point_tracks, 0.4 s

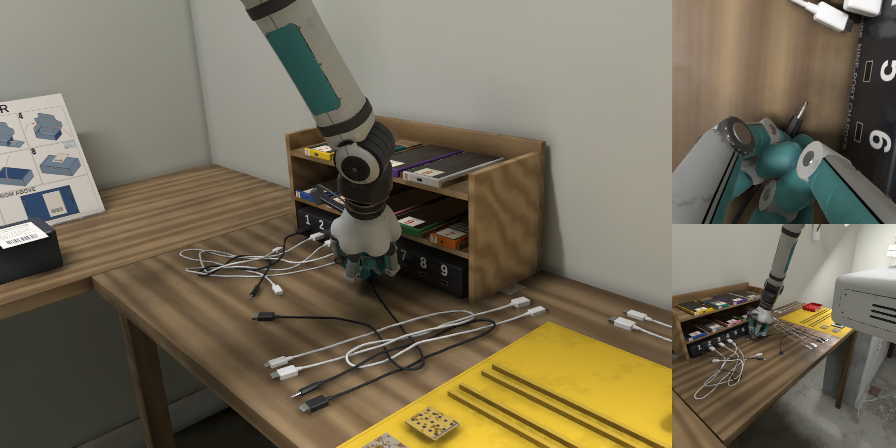R 50 82 1069, 4 72 70, 99 4 -10, 1, tips 0 -2 138, -21 7 90, 7 10 147, 11 3 117, 10 -9 115. Base. Camera 459, -7 -94 -34
0: (364.7, 220.4, 0.985)
1: (359.1, 273.1, 1.070)
2: (372.1, 273.7, 1.068)
3: (0.000, -0.002, 0.138)
4: (-0.021, 0.007, 0.090)
5: (0.007, 0.010, 0.147)
6: (0.011, 0.003, 0.117)
7: (0.010, -0.009, 0.115)
base: (0.000, 0.000, 0.000)

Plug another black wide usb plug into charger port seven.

0: (364.6, 220.2, 0.985)
1: (359.3, 273.0, 1.070)
2: (371.6, 273.5, 1.068)
3: (0.000, 0.001, 0.136)
4: (-0.020, 0.007, 0.093)
5: (0.005, 0.007, 0.146)
6: (0.010, -0.002, 0.113)
7: (0.012, -0.004, 0.110)
